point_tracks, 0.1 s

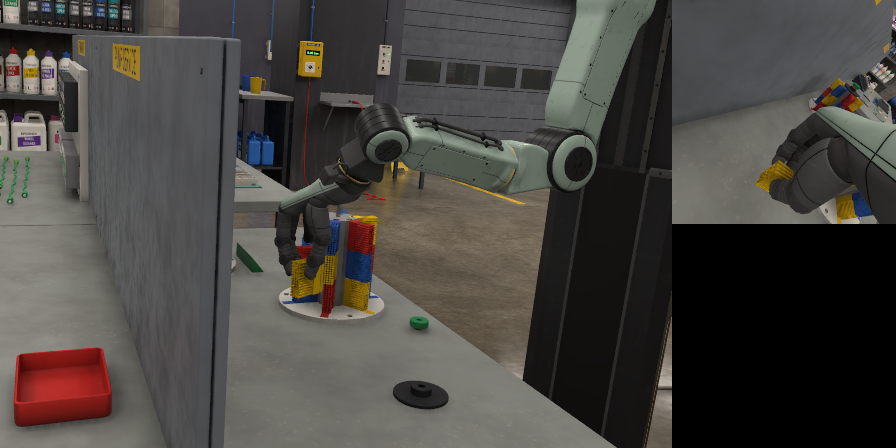R -55 68 1152, -8 97 22, -74 -21 64, 14, tips 19 39 148, 31 71 150, 8 72 150, -13 52 67. Base. Camera 510, 7 -97 -23
0: (306.6, 192.5, 1.126)
1: (308.8, 267.6, 1.142)
2: (294.1, 262.5, 1.163)
3: (0.019, 0.039, 0.148)
4: (0.031, 0.071, 0.150)
5: (0.008, 0.072, 0.150)
6: (-0.013, 0.052, 0.067)
base: (0.000, 0.000, 0.000)

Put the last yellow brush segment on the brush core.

0: (307.9, 174.8, 1.167)
1: (306.8, 246.5, 1.188)
2: (299.0, 243.6, 1.202)
3: (0.021, 0.057, 0.143)
4: (0.029, 0.062, 0.147)
5: (0.008, 0.064, 0.146)
6: (-0.013, 0.051, 0.068)
